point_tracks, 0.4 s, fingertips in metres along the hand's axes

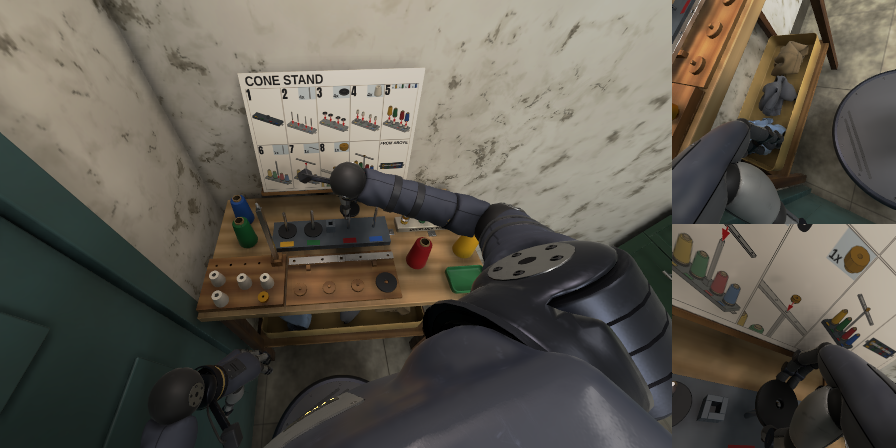R 39 -49 722, 1 62 79, 27 -76 59, 49, tips 15 14 124, 24 78 125, 6 78 125, -10 43 55, -22 42 51. L -199 375 573, -14 78 61, -58 43 -69, 96, tips 15 12 123, 21 -106 124, 4 -106 125, -13 -107 122, -28 -104 102. Base. Head -33 52. Camera 660, 0 -61 -79
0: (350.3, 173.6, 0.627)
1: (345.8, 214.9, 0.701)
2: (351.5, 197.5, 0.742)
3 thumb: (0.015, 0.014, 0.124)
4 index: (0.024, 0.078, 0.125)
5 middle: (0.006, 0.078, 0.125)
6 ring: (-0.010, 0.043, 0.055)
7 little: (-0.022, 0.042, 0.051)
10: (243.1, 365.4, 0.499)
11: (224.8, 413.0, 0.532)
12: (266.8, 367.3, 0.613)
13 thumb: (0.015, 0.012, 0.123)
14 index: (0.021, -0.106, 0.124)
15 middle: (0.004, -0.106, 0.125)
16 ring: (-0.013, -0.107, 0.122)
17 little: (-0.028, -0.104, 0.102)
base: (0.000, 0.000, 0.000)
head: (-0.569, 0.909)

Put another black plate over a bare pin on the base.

0: (350.2, 176.0, 0.632)
1: (346.4, 214.8, 0.711)
2: (350.8, 201.1, 0.743)
3 thumb: (0.016, 0.029, 0.122)
4 index: (0.023, 0.071, 0.124)
5 middle: (0.006, 0.070, 0.123)
6 ring: (-0.010, 0.043, 0.056)
10: (243.0, 365.4, 0.499)
11: (224.7, 413.1, 0.532)
12: (266.7, 367.3, 0.612)
head: (-0.566, 0.910)
